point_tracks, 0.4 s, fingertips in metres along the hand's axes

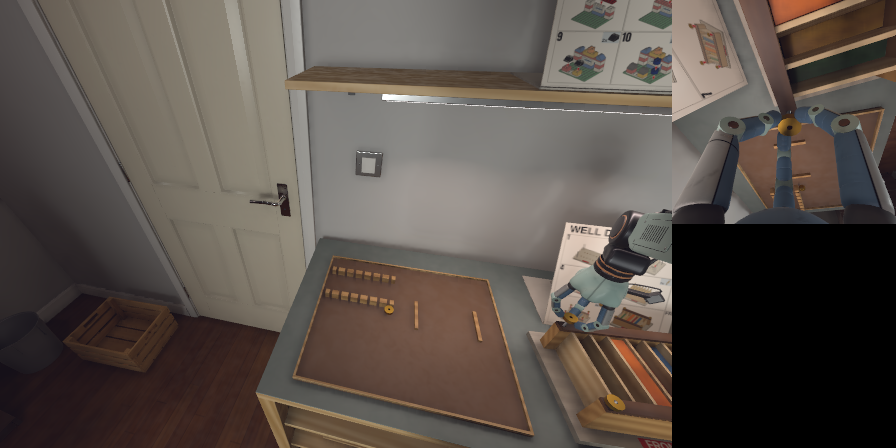R 568 220 648, 0 80 60, -82 35 -46, 21, tips 0 -12 146, 19 12 146, -18 11 146. Base. Camera 1573, 0 -80 -60
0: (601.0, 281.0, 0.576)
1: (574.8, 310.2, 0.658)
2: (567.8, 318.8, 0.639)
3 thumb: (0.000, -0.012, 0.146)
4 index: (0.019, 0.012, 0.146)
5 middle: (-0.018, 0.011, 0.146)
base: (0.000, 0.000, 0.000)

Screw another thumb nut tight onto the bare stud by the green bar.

0: (598.6, 283.8, 0.581)
1: (571.6, 313.9, 0.660)
2: (567.2, 319.4, 0.647)
3 thumb: (0.000, -0.007, 0.143)
4 index: (0.007, 0.007, 0.140)
5 middle: (-0.007, 0.007, 0.141)
